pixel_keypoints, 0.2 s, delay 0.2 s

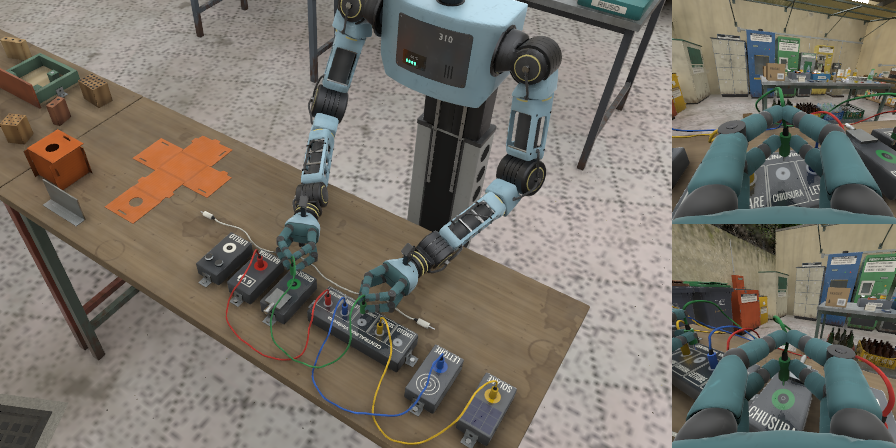R -96 82 1424, -16 69 -70, -99 -15 8, 0, tips 18 -4 130, 19 10 131, -19 12 130, -19 -12 130. L 67 161 1346, -74 46 -50, -67 -55 49, 0, tips 19 4 131, 19 -7 132, -19 -10 130, -19 13 131. Base. Camera 1194, 0 -70 -72

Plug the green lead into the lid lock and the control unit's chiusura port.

R467505509461560509453559509t500514492i500477488m500479490r500520490 L567576508526614508532623508t500485492i500525486m500521489r500479489 B500500500
